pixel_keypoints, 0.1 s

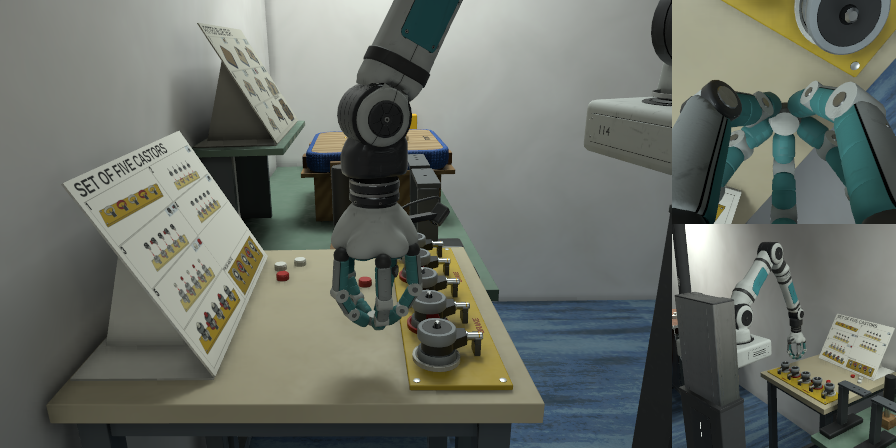R 50 115 688, 3 95 31, -46 29 -84, 19, tips 0 -17 146, 17 -5 146, 11 14 145, -10 14 145, -16 -5 145. Base. Camera 399, -4 -95 -31

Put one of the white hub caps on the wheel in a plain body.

R576489490579617482572629500t500508496i488503493m493490494r507490494l511504494 B500500500
